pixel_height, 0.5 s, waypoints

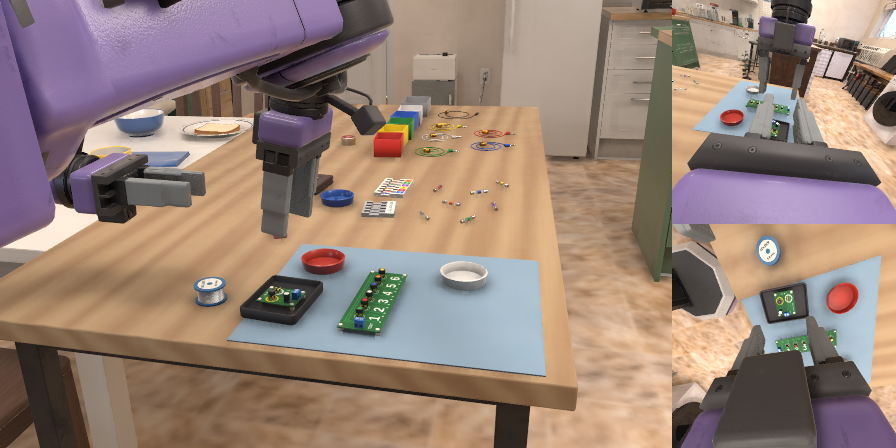R -64 258 708, -15 99 3, 35 3 94, 61. L -181 229 727, 97 3 -22, -23 0 -97, 30. Camera 376, -1 36 93, 100 3 0

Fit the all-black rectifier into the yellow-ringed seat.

done
